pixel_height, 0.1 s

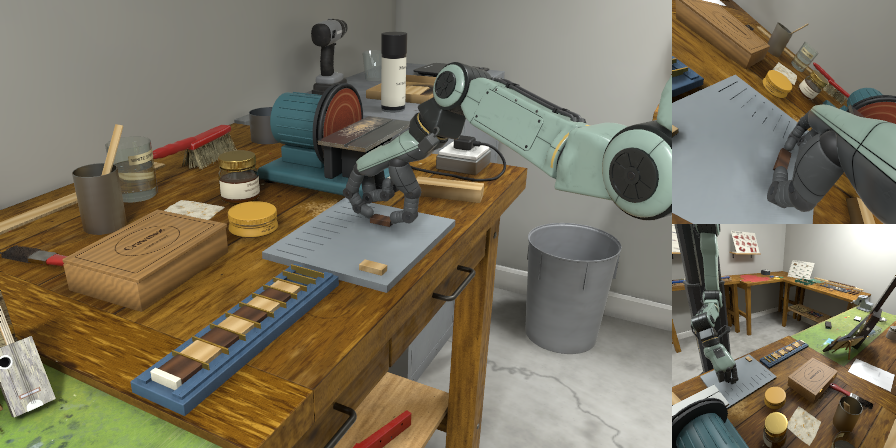R 69 441 994, 0 100 1, -86 0 51, 18, tips 23 30 129, 23 81 131, 8 52 78, -13 49 71. Base. Camera 463, -1 41 91, 100 2 0

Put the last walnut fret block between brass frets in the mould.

R379210039500500500485t500509496i501490496m500500499r500500498 B500500500
